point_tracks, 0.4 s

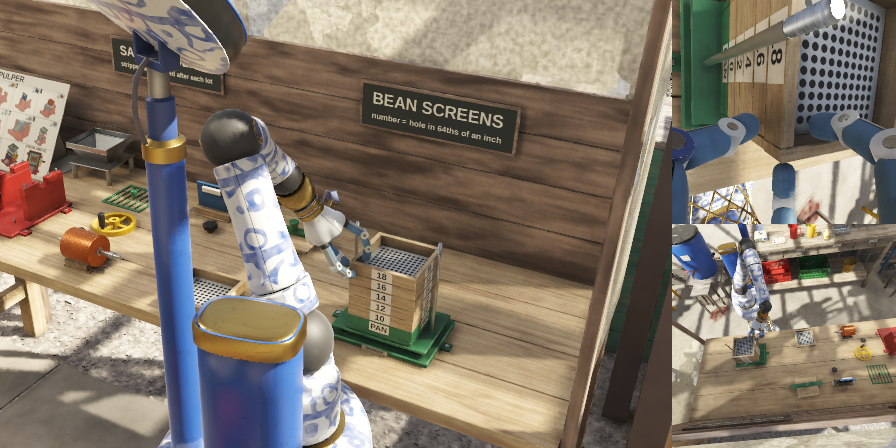R 36 82 1688, 56 70 44, 57 7 -82, 40, tips 0 -28 147, 24 14 146, -24 14 147. Base. Camera 1859, 3 -88 -47
0: (319.9, 221.7, 1.635)
1: (344.1, 260.5, 1.712)
2: (360.8, 263.5, 1.663)
3: (0.000, -0.028, 0.147)
4: (0.024, 0.014, 0.146)
5: (-0.024, 0.014, 0.147)
base: (0.000, 0.000, 0.000)

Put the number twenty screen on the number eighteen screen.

0: (319.3, 213.3, 1.627)
1: (344.3, 252.7, 1.702)
2: (359.8, 255.2, 1.657)
3: (0.000, -0.024, 0.146)
4: (0.020, 0.011, 0.145)
5: (-0.019, 0.011, 0.145)
